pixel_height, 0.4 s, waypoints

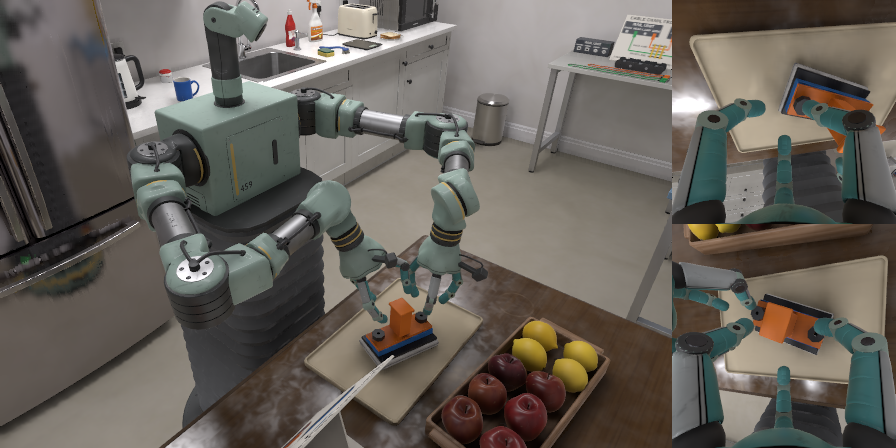R 97 671 750, 48 87 -11, -86 44 -27, 77, tips 0 -47 147, 40 23 146, -41 23 146. L 192 707 792, -12 99 -6, -23 -9 -97, 50, tips 0 32 147, 28 -17 147, -29 -16 146. Base. Camera 798, 0 55 84, 100 1 0

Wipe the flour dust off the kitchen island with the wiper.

R389289136449485536501t500500500i500500500m500500500 L446281050490554492501t500500499i500500500m500500500 B500500500
